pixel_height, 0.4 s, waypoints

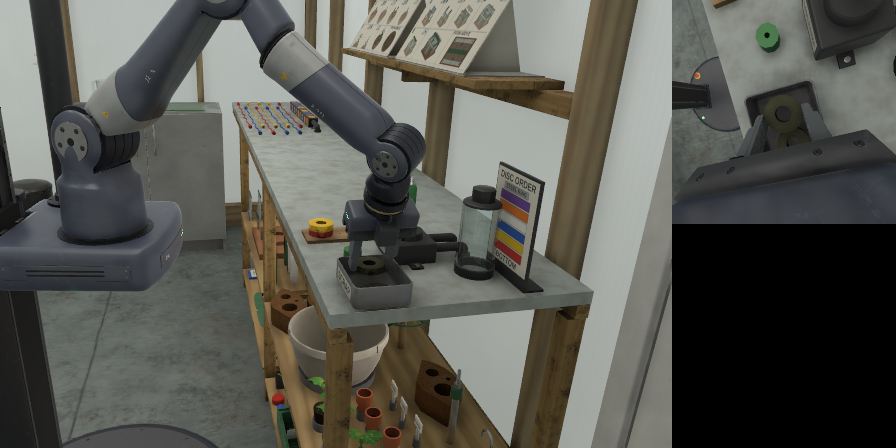R 73 386 869, -9 93 36, 97 0 25, 51. Base. Camera 434, 1 35 94, 100 -4 0

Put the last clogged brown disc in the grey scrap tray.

R369274021500500500495 B500499500
